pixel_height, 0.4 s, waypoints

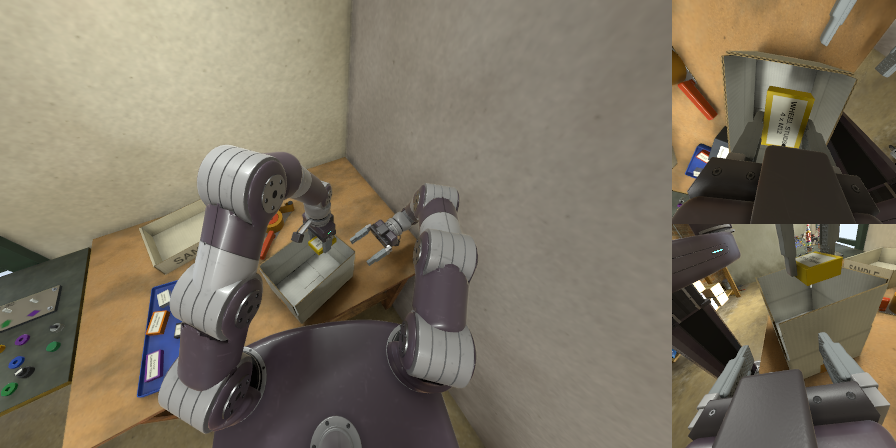R 90 697 406, -82 28 -50, -51 4 86, 94. L -52 630 397, -1 100 -1, 69 0 -73, 54. Base. Camera 864, 0 80 60, 100 0 0

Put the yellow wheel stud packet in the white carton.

R361249167 L324259096501500499498 B500500500
